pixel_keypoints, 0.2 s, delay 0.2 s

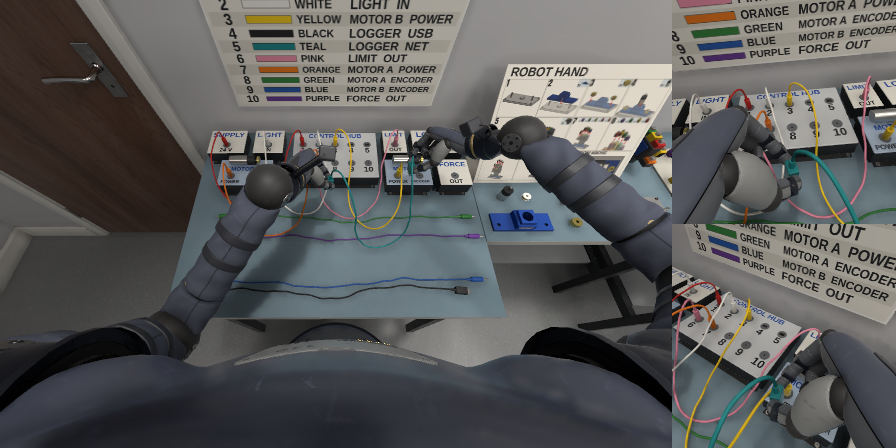R 185 -142 650, -51 50 70, -24 -86 45, 5, tips 15 32 124, 16 60 126, 7 44 65, -10 43 57, -22 41 52. L -18 -101 630, 51 27 82, 24 87 -44, 5, tips 16 -33 125, 15 -60 126, 7 -45 65, -10 -42 58, -21 -42 53. Base. Head 0 63. Camera 666, 0 -45 -89

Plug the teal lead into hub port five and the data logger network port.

R616350508575409504572400498t501506498i501494498m500500501r500500500l500500500 L461394504496434502494425497t501491498i501508498m500500500r500500499l500501500 B500500500
